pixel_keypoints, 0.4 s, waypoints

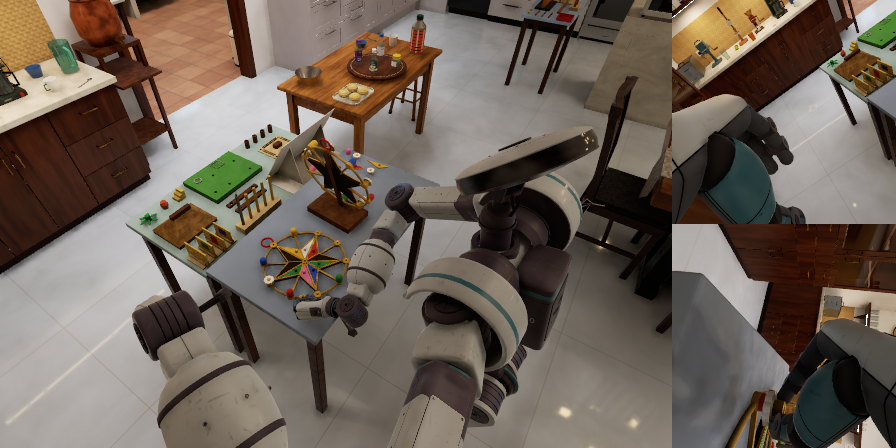R -117 271 1452, -28 -22 94, -95 22 -23, 4, tips 21 41 153, 24 76 155, 9 55 80. L -333 239 827, -1 69 73, 79 46 -42, 50, tips 21 -23 153, 34 -93 155, 9 -93 155. Base. Camera 2085, -2 -70 -71

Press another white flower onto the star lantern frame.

R473617494470611496467612498t501510497i501490497m500500500 L321625500351687498328656502t500500500i500500500m500500500 B500500500
